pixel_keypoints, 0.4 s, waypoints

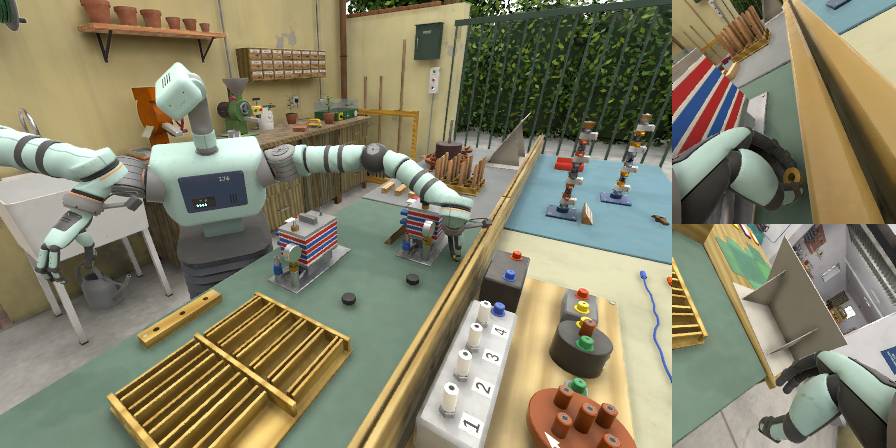R -503 90 605, -12 89 44, -34 38 -86, 38, tips 12 14 104, 20 64 105, 5 65 105. L 370 98 966, 17 95 26, -12 28 -95, 15, tips 13 -25 104, 20 -52 105, 5 -53 105. Base. Camera 537, -3 -90 -44

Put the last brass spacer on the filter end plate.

R223484500254558496226579504t500500500i500501500m500499500 L617487496620545503618541489t500488496i499505499m500506498 B500500500
